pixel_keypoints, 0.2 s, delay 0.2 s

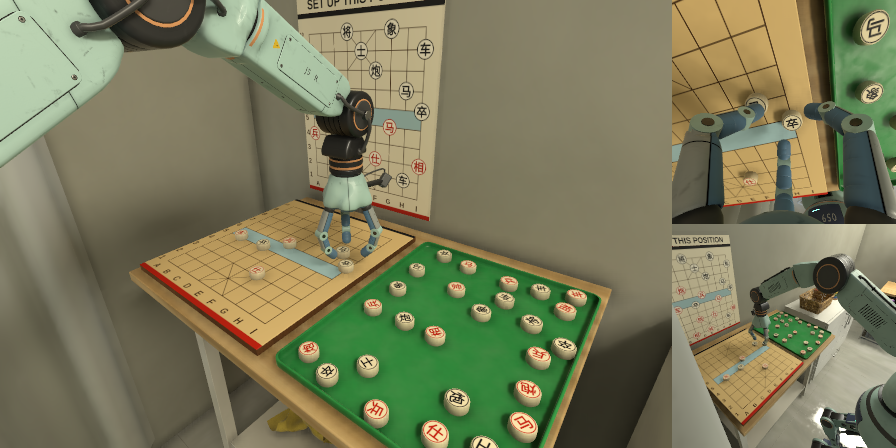R 24 42 739, 4 90 44, 6 43 -90, 53, tips 0 -34 146, 30 17 147, -30 17 147. Base. Camera 413, -4 -90 -43

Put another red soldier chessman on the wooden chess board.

R528471373521550390535585373t500500500i501501500m499501500
